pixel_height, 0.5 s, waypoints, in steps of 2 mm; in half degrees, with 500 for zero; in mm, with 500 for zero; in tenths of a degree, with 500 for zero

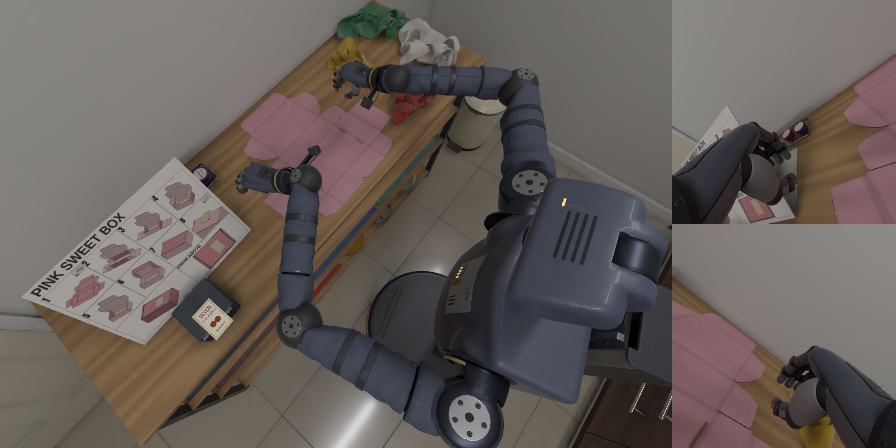R -10 782 758, -32 91 26, -73 -41 55, 21, tips 15 29 123, 21 65 125, 4 66 125, -12 67 122, -28 69 109. L -250 762 409, -39 92 4, 83 37 -42, 21, tips 15 -29 123, 21 -65 125, 4 -66 125, -12 -67 122, -28 -69 109. Base. Camera 1749, -4 93 36, 100 4 0

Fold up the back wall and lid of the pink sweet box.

R342091460504505506503t500498501i500502500m500500501l500500500 L263172461503500512502t500502501i500498501m500500501l500500500
